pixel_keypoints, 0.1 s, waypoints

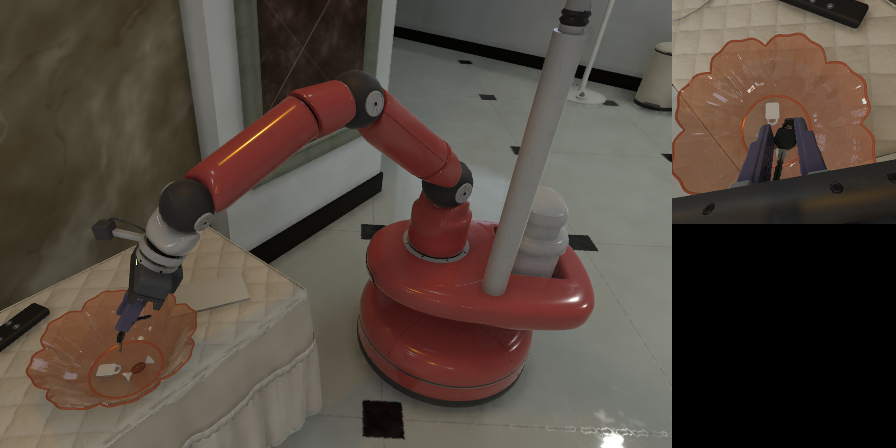R -334 146 748, -55 77 33, -30 -55 78, 23. Camera 656, 3 -82 -57

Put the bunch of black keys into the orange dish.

R340567518308656531308642506
